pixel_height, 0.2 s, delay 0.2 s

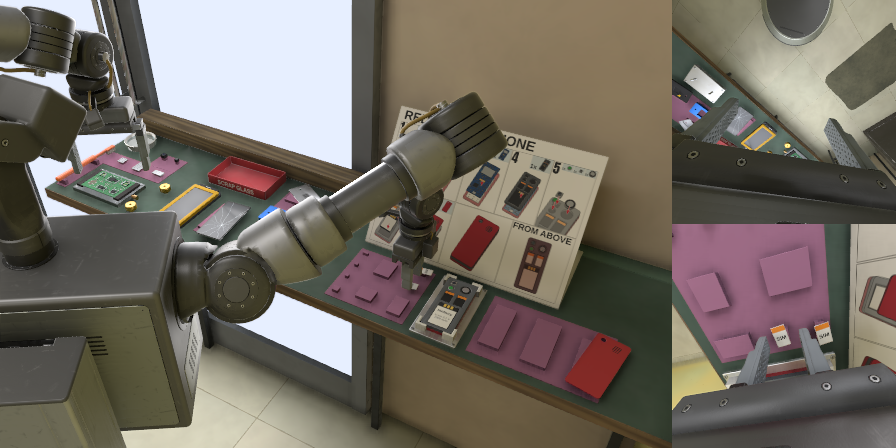R 145 908 990, 0 100 0, 50 -1 86, 39. L -410 610 970, 0 100 0, -100 0 -6, 110. Base. Camera 941, -1 61 79, 100 1 0

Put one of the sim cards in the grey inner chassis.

R411280022499500500500 L111163331 B500500500
